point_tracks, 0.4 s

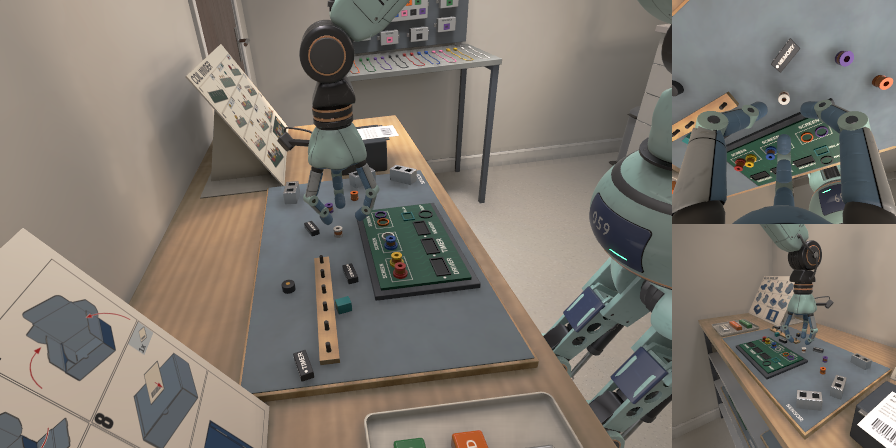R 11 -24 702, 9 85 52, 81 -37 46, 45, tips 0 -30 147, 26 15 146, -26 15 147. Base. Camera 417, -9 -85 -52
0: (334.7, 141.1, 0.639)
1: (325.7, 215.6, 0.687)
2: (356.4, 201.9, 0.717)
3: (0.000, -0.030, 0.147)
4: (0.026, 0.015, 0.146)
5: (-0.026, 0.015, 0.147)
base: (0.000, 0.000, 0.000)

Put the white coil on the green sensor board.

0: (327.8, 144.8, 0.648)
1: (318.6, 218.1, 0.696)
2: (350.0, 204.7, 0.725)
4: (0.027, 0.016, 0.147)
5: (-0.027, 0.016, 0.147)
